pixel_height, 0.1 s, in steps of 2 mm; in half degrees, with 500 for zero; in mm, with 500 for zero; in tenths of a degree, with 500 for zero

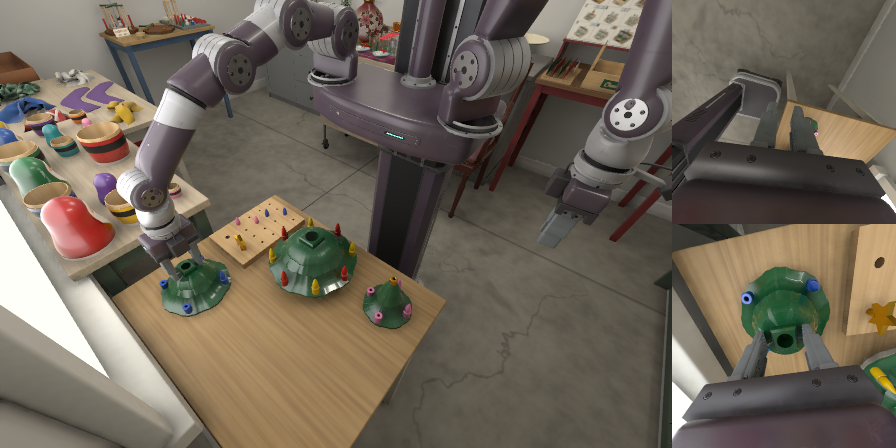R -344 564 428, 0 100 0, 63 0 78, 50. L 381 378 363, -1 100 1, -57 0 -82, 22. Base. Camera 1429, 1 70 71, 100 -1 0

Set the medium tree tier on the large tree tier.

R185265432500500500500 L550233525 B500500500
